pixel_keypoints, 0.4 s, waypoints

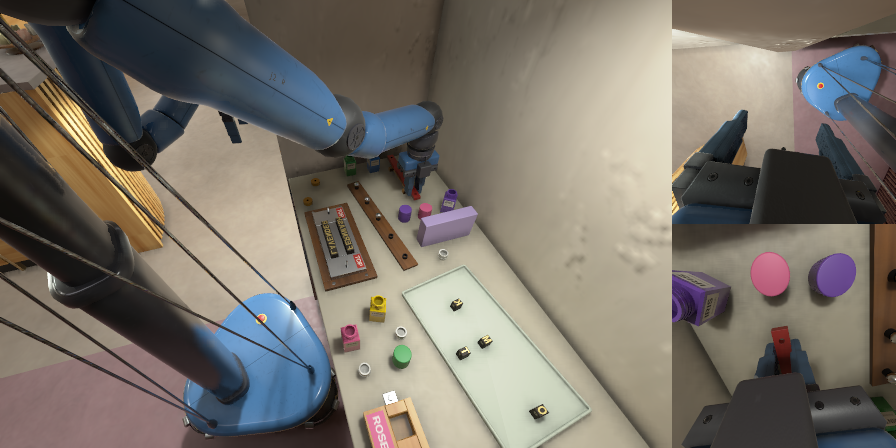R 224 -102 875, 6 66 75, -96 23 -13, 20. L -296 -290 925, 6 65 76, 1 76 -65, 94. Base. Camera 629, -6 -66 -75

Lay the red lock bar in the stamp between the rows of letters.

R582393497579444495572445498 L390301500 B500500500
